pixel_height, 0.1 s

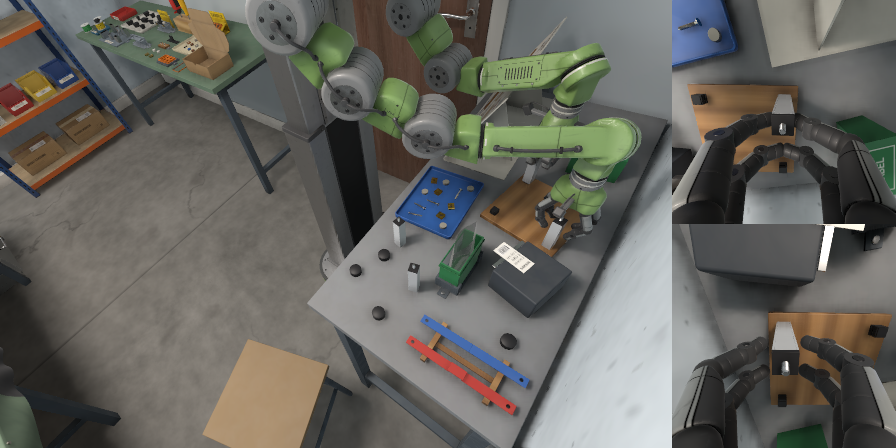R 398 734 496, 0 100 2, -68 -2 74, 36, tips 18 -25 147, 18 26 147, -18 25 146, -18 -25 146. L 417 709 682, -2 100 0, 77 1 64, 14, tips 18 14 145, 18 -16 145, -18 -4 140, -18 4 140. Base. Camera 817, -14 78 61, 98 18 0

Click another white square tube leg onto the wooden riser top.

R563214120500501500501t500499500i500500500m500501500r500499500 L543159108500500500486t500462474i500554452m500540464r500460464
